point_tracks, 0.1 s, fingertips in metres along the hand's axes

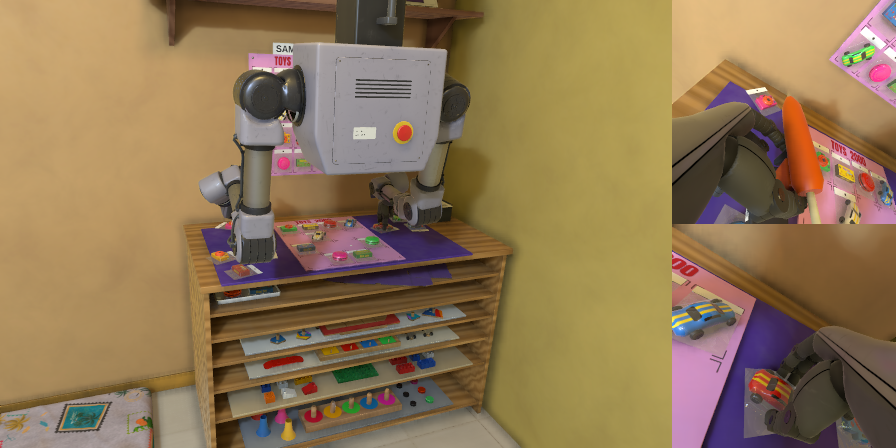R 181 4 1859, -4 94 33, -8 -33 94, 35, tips 15 23 124, 23 73 125, 5 72 125, -12 41 58, -27 39 53. L -269 -48 1592, 74 32 59, 64 -7 -76, 29, tips 16 -16 125, 23 -74 126, 5 -45 63, -12 -43 55, -28 -40 50. Base. Camera 1357, 4 -94 -32
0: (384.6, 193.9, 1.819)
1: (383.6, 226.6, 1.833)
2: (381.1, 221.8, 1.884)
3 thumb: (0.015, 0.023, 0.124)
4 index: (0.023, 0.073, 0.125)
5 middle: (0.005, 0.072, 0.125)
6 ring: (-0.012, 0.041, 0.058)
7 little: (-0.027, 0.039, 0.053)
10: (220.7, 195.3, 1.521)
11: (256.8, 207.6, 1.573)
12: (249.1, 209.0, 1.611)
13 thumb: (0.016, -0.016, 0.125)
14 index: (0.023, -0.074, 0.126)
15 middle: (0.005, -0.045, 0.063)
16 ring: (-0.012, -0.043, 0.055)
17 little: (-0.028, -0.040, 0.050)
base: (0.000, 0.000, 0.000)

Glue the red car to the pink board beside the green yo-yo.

0: (384.8, 191.3, 1.816)
1: (383.4, 223.4, 1.836)
2: (381.6, 220.0, 1.874)
3 thumb: (0.015, 0.033, 0.122)
4 index: (0.022, 0.066, 0.124)
5 middle: (0.005, 0.068, 0.124)
6 ring: (-0.011, 0.041, 0.057)
7 little: (-0.027, 0.040, 0.051)
10: (220.6, 195.2, 1.521)
11: (255.5, 207.7, 1.579)
12: (250.2, 208.7, 1.605)
13 thumb: (0.019, -0.028, 0.123)
14 index: (0.021, -0.060, 0.123)
